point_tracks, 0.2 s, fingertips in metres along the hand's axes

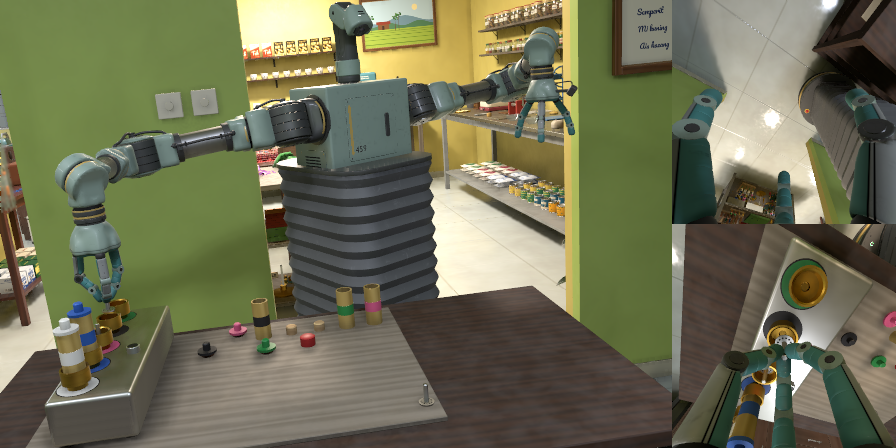R -460 141 1261, 10 97 23, 100 -10 -2, 3, tips 0 -9 146, 9 5 146, -8 4 146. L 572 -249 1746, 10 97 23, -36 25 -90, 142, tips 0 82 147, 71 -41 147, -71 -41 147. Base. Camera 561, -10 -97 -23
0: (92.7, 235.6, 1.233)
1: (98.5, 294.1, 1.261)
2: (109.7, 293.0, 1.261)
3 thumb: (0.000, -0.009, 0.146)
4 index: (0.009, 0.005, 0.146)
5 middle: (-0.008, 0.004, 0.146)
10: (541.4, 88.7, 1.718)
11: (540.2, 136.7, 1.674)
12: (544.2, 129.3, 1.819)
13 thumb: (0.000, 0.082, 0.147)
14 index: (0.071, -0.041, 0.147)
15 middle: (-0.071, -0.041, 0.147)
base: (0.000, 0.000, 0.000)

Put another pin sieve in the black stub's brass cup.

0: (92.6, 242.4, 1.234)
1: (99.1, 300.6, 1.262)
2: (109.0, 299.7, 1.262)
3 thumb: (0.000, -0.002, 0.142)
4 index: (-0.002, -0.002, 0.140)
5 middle: (0.002, -0.001, 0.141)
